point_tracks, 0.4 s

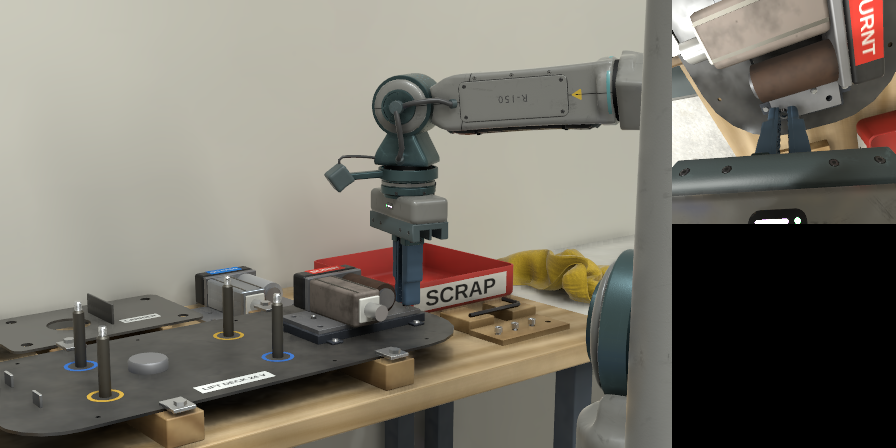R 85 82 1304, 1 98 18, -41 -16 90, 8. Camera 1192, 0 -98 -19
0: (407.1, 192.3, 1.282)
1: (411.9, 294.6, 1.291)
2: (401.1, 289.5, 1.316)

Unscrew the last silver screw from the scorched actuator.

0: (406.3, 193.0, 1.284)
1: (413.7, 293.0, 1.303)
2: (396.9, 292.3, 1.307)
